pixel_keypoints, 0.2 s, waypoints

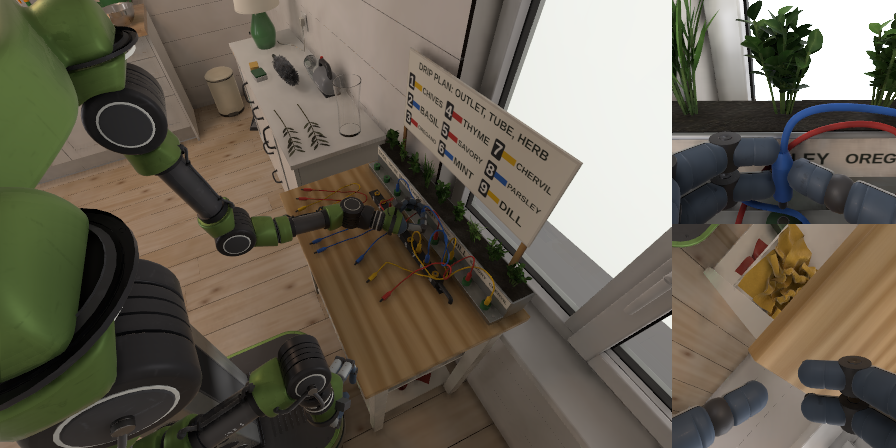R 26 354 703, 40 25 88, 16 -97 20, 18, tips 0 -18 129, 12 17 130, -12 17 131. L 278 -40 1000, 93 -27 26, 37 75 -54, 4, tips 0 11 126, 12 -11 130, -12 -11 130. Base. Camera 1608, -9 -64 -77

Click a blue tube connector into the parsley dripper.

R487759499t500500500i500500500m500499500 L554495499590483502587477497t500486490i500513493m500514491 B500500500
